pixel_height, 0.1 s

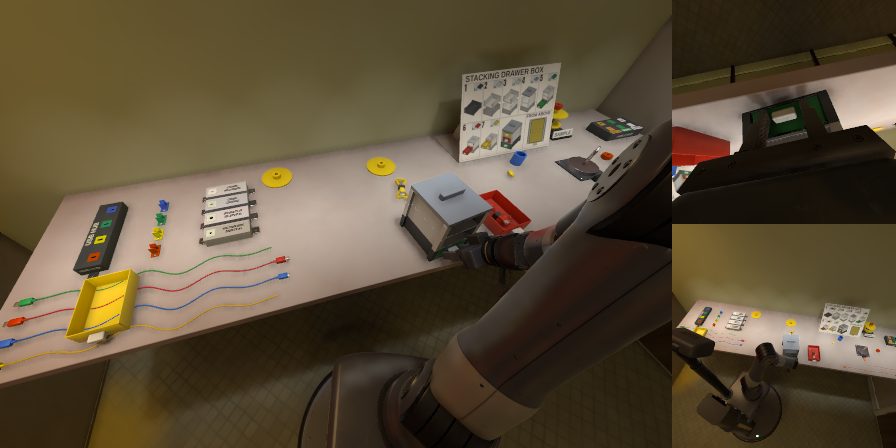R 324 584 386, -25 81 53, -91 -1 -42, 45. Base. Camera 613, 0 77 64, 100 0 0

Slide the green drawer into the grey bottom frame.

R457253032500500500500 B500500500
